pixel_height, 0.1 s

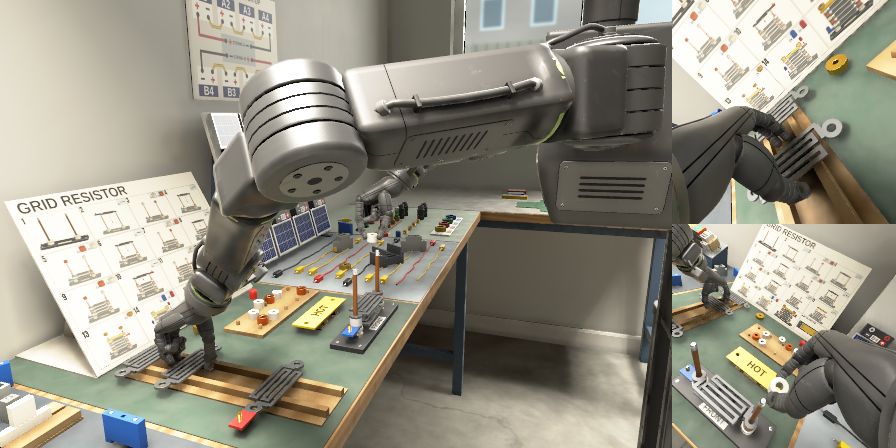R 62 218 891, -8 94 -33, -98 -1 22, 8, tips 13 23 104, 13 50 105, 6 37 54, -9 35 48, -18 34 44. L -230 356 668, 0 100 0, 92 0 -39, 52, tips 13 -7 105, 20 -71 105, 6 -72 105, -8 -34 55, -17 -33 50. Base. Camera 378, 0 22 98, 100 2 0

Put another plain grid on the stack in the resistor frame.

R376234159499501500492t502513497i502489496m500501499r500500500l500501500 L189360022500500500501t500500500i500500500m500500500r500500500l500500500 B500500500
